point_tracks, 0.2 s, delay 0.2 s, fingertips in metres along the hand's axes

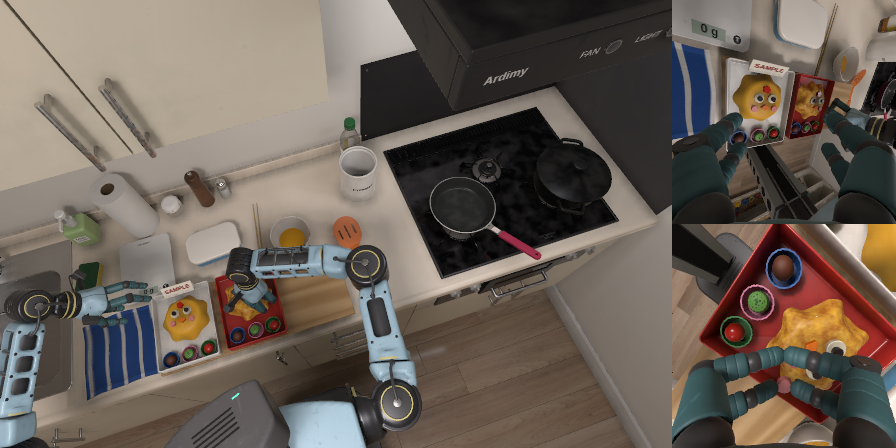R -229 221 1138, -1 55 83, -84 -46 30, 0, tips 19 -7 109, 19 7 108, -19 14 108, -19 -13 109. L -510 200 995, 52 16 84, 72 -61 -33, 86, tips 19 51 131, 19 -51 131, -19 -51 131, -19 51 131. Base. Camera 2061, -5 -45 -89
0: (247.7, 282.2, 1.038)
1: (257.7, 302.1, 1.135)
2: (252.2, 298.5, 1.141)
3 thumb: (0.019, -0.007, 0.109)
4 index: (0.019, 0.007, 0.108)
5 middle: (-0.019, 0.014, 0.108)
6 ring: (-0.019, -0.013, 0.109)
10: (80.6, 303.6, 0.894)
11: (143.1, 291.2, 0.978)
12: (119.6, 314.0, 1.013)
13 thumb: (0.019, 0.051, 0.131)
14 index: (0.019, -0.051, 0.131)
15 middle: (-0.019, -0.051, 0.131)
16 ring: (-0.019, 0.051, 0.131)
base: (0.000, 0.000, 0.000)

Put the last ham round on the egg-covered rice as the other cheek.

0: (225.1, 291.7, 1.056)
1: (236.3, 310.1, 1.154)
2: (231.0, 306.5, 1.160)
3 thumb: (0.019, -0.006, 0.107)
4 index: (0.019, 0.006, 0.108)
5 middle: (-0.019, 0.011, 0.107)
6 ring: (-0.019, -0.011, 0.107)
10: (80.4, 303.6, 0.894)
11: (143.0, 291.1, 0.978)
12: (119.4, 314.1, 1.013)
13 thumb: (0.019, 0.052, 0.131)
14 index: (0.019, -0.052, 0.131)
